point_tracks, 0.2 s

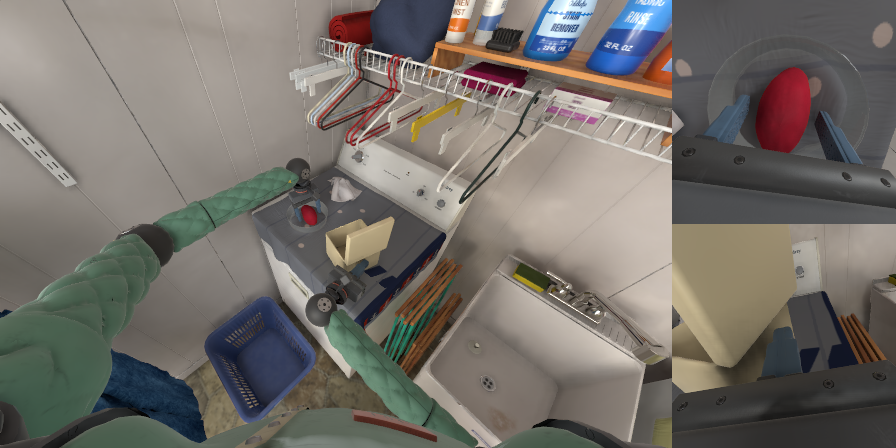R 92 130 804, 63 -51 58, 77 47 -43, 0. L -111 -43 1029, 12 71 69, -87 41 -28, 79. Head 1 47. Camera 780, 0 -67 -74
0: (340.4, 287.5, 0.734)
1: (360.9, 261.5, 0.808)
2: (366.0, 264.8, 0.799)
10: (302.2, 189.4, 0.947)
11: (297.3, 217.5, 1.016)
12: (318.8, 208.1, 1.043)
head: (0.021, 0.825)

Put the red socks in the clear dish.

0: (340.4, 287.5, 0.734)
1: (360.9, 261.5, 0.808)
2: (366.0, 264.8, 0.800)
10: (302.2, 189.3, 0.946)
11: (297.2, 217.5, 1.015)
12: (318.8, 208.0, 1.043)
